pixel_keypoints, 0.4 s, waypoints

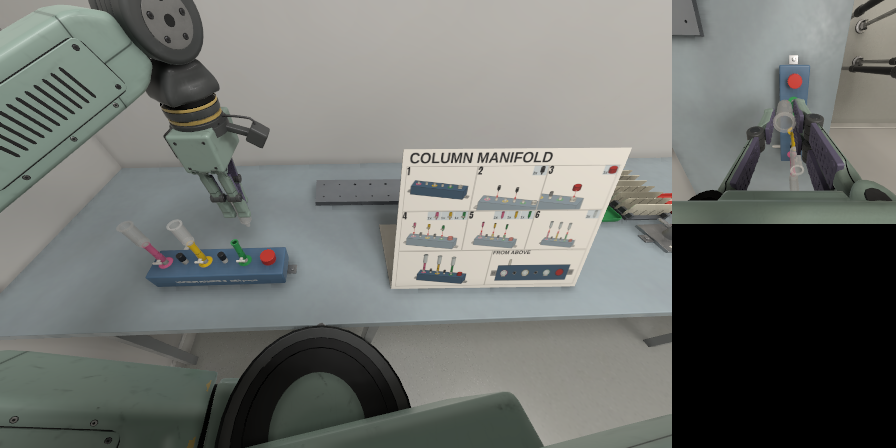R -176 -39 401, 1 64 76, 3 76 -64, 23. Base. Head -10 50. Camera 488, 0 -65 -76

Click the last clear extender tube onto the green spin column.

R350401491387479483381499500 B500500500
